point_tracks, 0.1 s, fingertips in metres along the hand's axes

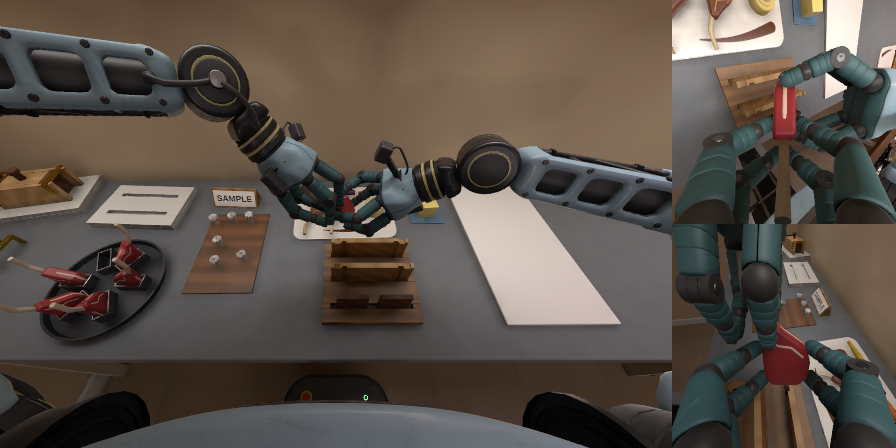R 20 -28 417, -81 24 54, 16 -79 59, 41, tips 19 -29 131, 19 29 131, -19 29 131, -19 -23 131. L -13 -22 379, 56 59 58, 81 -24 -54, 17, tips 19 17 130, 19 -16 131, -19 -7 130, -19 4 131. Base. Head 0 52. Camera 529, 0 -62 -79
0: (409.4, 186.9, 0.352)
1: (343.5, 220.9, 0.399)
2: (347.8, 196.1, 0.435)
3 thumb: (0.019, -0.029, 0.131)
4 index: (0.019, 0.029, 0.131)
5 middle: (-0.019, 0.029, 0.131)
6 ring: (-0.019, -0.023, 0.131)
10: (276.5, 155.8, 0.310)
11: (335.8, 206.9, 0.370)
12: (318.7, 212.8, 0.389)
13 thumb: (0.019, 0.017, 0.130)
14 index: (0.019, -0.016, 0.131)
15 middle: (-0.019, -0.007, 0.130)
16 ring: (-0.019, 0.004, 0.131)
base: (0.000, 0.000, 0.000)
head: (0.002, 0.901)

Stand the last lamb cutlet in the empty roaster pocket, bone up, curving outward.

0: (409.3, 187.0, 0.352)
1: (344.0, 217.8, 0.403)
2: (347.3, 199.0, 0.430)
3 thumb: (0.019, -0.025, 0.130)
4 index: (0.019, 0.023, 0.130)
5 middle: (-0.019, 0.024, 0.130)
6 ring: (-0.019, -0.018, 0.130)
10: (276.2, 155.6, 0.310)
11: (332.1, 208.0, 0.373)
12: (322.0, 211.6, 0.385)
13 thumb: (0.019, 0.008, 0.127)
14 index: (0.019, -0.001, 0.125)
15 middle: (-0.019, 0.008, 0.123)
16 ring: (-0.019, -0.012, 0.122)
head: (0.005, 0.902)
